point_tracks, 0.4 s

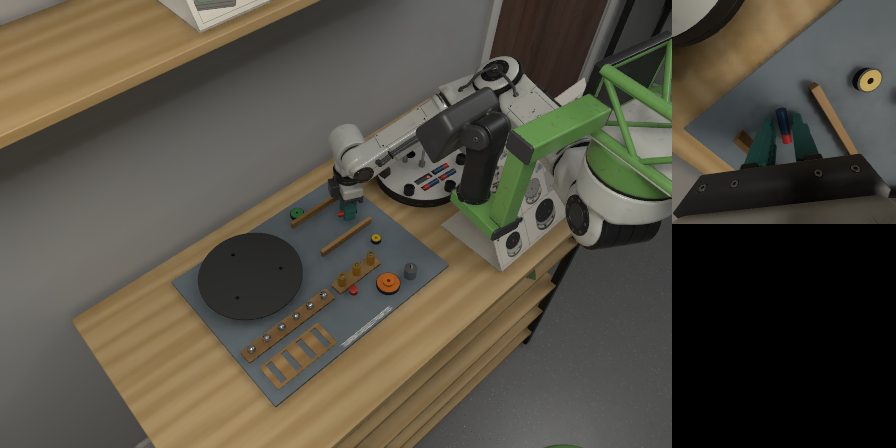R 29 -34 1447, 1 63 77, 29 74 -61, 26. Base. Camera 1120, -1 -63 -77
0: (346.9, 176.4, 1.354)
1: (343.7, 203.0, 1.461)
2: (349.2, 216.2, 1.433)
base: (0.000, 0.000, 0.000)

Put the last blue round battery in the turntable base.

0: (346.8, 176.3, 1.354)
1: (345.2, 206.5, 1.452)
2: (347.6, 212.2, 1.440)
